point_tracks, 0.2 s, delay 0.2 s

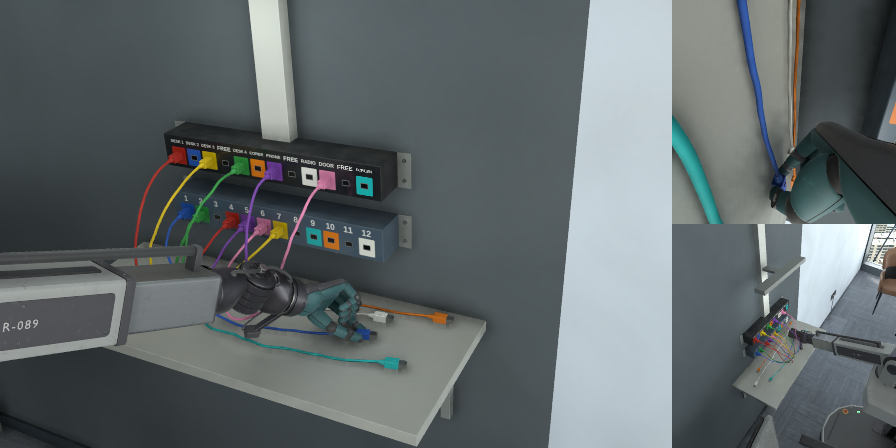R 38 192 1392, 77 64 6, 31 -44 84, 0, tips 14 35 122, 16 62 122, 6 34 79, -8 30 71, -17 31 64. Base. Camera 820, -5 -89 -46
0: (304.7, 288.3, 1.386)
1: (354.9, 334.3, 1.384)
2: (358.1, 328.0, 1.401)
3: (0.014, 0.035, 0.122)
4: (0.016, 0.062, 0.122)
5: (0.006, 0.034, 0.079)
6: (-0.008, 0.030, 0.071)
7: (-0.017, 0.031, 0.064)
base: (0.000, 0.000, 0.000)

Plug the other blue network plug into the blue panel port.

0: (304.8, 288.6, 1.386)
1: (355.0, 334.6, 1.384)
2: (358.2, 328.3, 1.401)
3: (0.018, 0.058, 0.112)
4: (0.020, 0.040, 0.115)
5: (0.006, 0.032, 0.073)
6: (-0.008, 0.028, 0.065)
7: (-0.016, 0.031, 0.059)
